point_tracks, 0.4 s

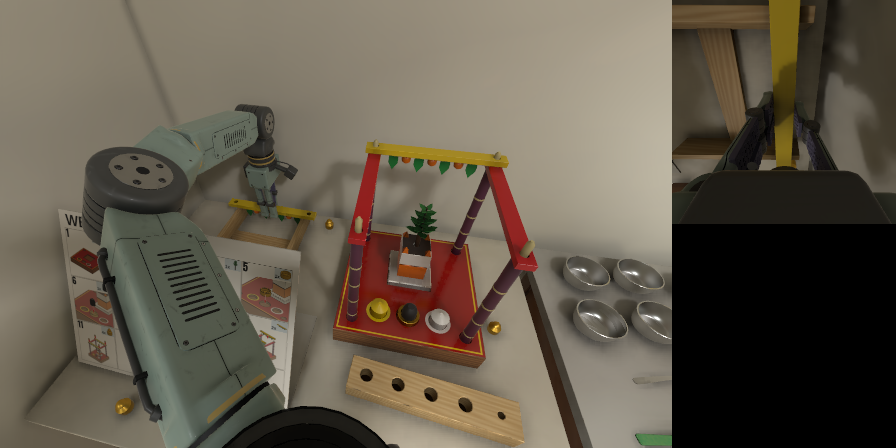R -178 -46 808, 0 72 69, 24 -67 70, 23. Base. Head -14 44. Camera 1345, 0 -72 -70
0: (263.2, 169.5, 0.725)
1: (267.5, 211.3, 0.793)
2: (273.6, 201.4, 0.823)
base: (0.000, 0.000, 0.000)
head: (-0.249, 0.772)

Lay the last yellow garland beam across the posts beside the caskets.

0: (262.8, 167.1, 0.720)
1: (267.7, 208.4, 0.791)
2: (272.7, 200.4, 0.815)
